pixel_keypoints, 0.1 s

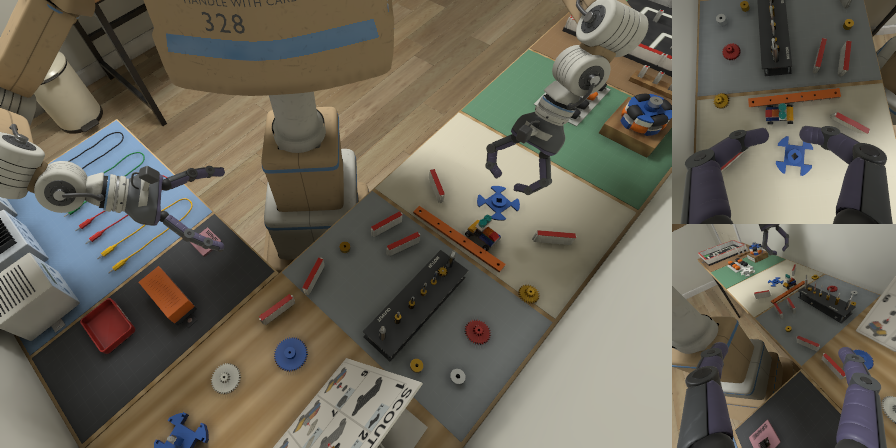R -215 -29 771, 86 12 49, 9 92 -38, 126, tips 0 -74 146, 0 74 147. L 336 -79 852, -30 75 59, -67 -60 43, 32, tips 0 24 130, 0 -24 130. Base. Camera 865, -8 -52 -85

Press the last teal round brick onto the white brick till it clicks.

R309459500 L714339485667411485687430488t500500500i500500500 B500500500
